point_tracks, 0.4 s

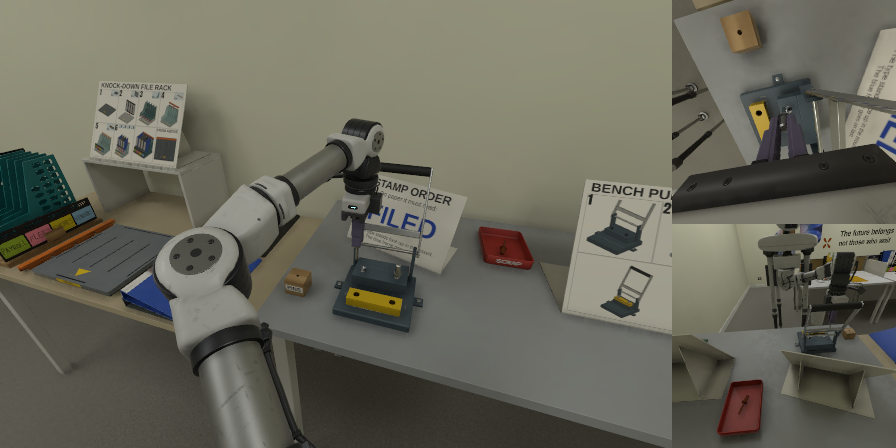R 49 33 665, 0 86 51, 31 -48 82, 10. Camera 515, 0 -86 -51
0: (359.2, 188.6, 0.604)
1: (355.1, 241.3, 0.652)
2: (358.4, 234.3, 0.677)

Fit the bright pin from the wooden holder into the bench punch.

0: (367.2, 193.8, 0.610)
1: (363.2, 244.5, 0.662)
2: (365.2, 239.7, 0.679)
